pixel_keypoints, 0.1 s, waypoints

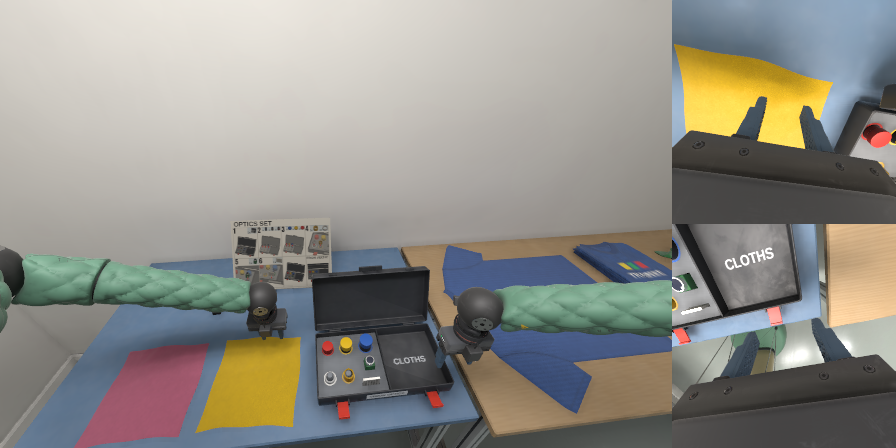R 306 353 648, 0 83 55, 99 -6 9, 70. L -207 363 816, -1 77 64, 100 -3 4, 45. Base. Camera 836, 0 -83 -55

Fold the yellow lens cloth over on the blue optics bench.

R629660500599704500632699500 L421632537437660532418661532 B500500500
